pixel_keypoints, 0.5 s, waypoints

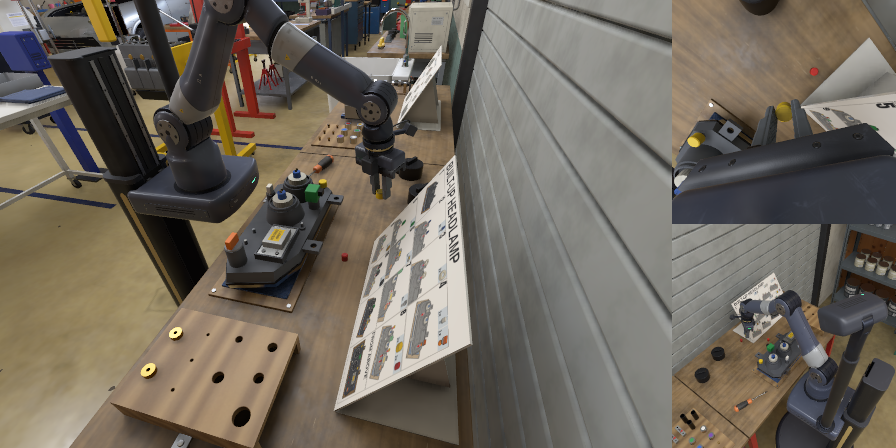R 112 -81 778, 14 71 69, 70 42 -58, 23. Base. Camera 1417, -3 -78 -63

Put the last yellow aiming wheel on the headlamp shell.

R476389405478454410487455436 B500500500
